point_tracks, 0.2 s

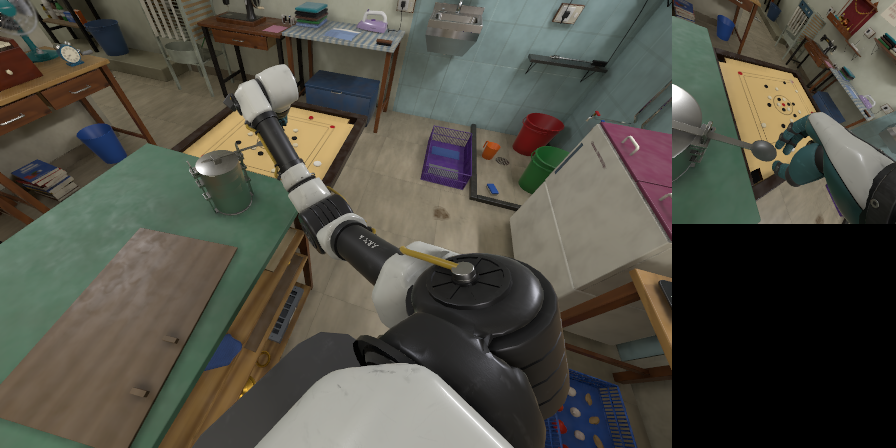R -188 -253 727, -5 58 82, -39 -76 52, 16, tips 15 31 124, 24 63 125, 6 62 126, -10 40 66, -21 39 60. Base. Camera 586, 3 -61 -79
0: (264.6, 98.2, 0.629)
1: (273.5, 141.8, 0.718)
2: (270.5, 134.7, 0.736)
3: (0.015, 0.031, 0.124)
4: (0.024, 0.063, 0.125)
5: (0.006, 0.062, 0.126)
6: (-0.010, 0.040, 0.066)
7: (-0.021, 0.039, 0.060)
base: (0.000, 0.000, 0.000)

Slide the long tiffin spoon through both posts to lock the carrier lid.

0: (261.7, 98.5, 0.625)
1: (271.0, 142.3, 0.713)
2: (268.0, 135.2, 0.732)
